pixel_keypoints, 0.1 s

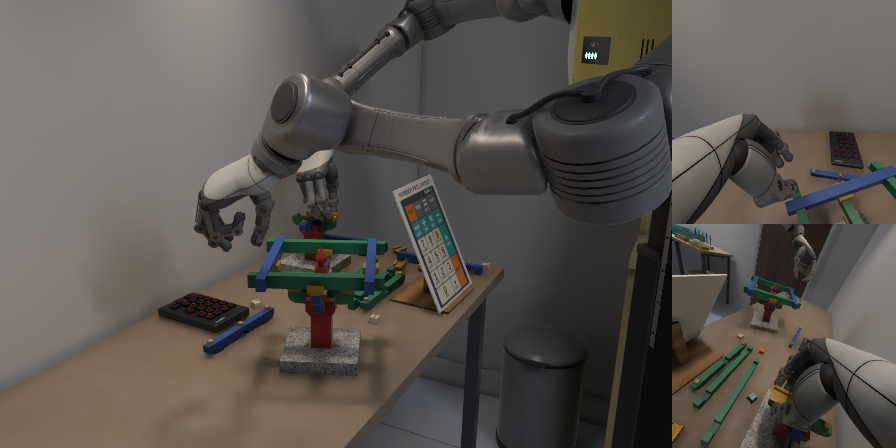R -15 -24 1371, 22 96 18, -44 27 -86, 20, tips 15 31 134, 26 68 135, 7 67 135, -11 47 60. L -134 18 907, 4 77 63, 100 -4 -1, 25, tips 15 -30 134, 26 -71 136, 7 -72 136, -11 -43 71. Base. Camera 1288, 0 -96 -29

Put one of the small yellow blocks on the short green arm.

R479399500497478502487486498t500499500i500501500m500501500r500499500 L393413500422517500387519500t500501500i500500500m500500500r500500500 B500500500
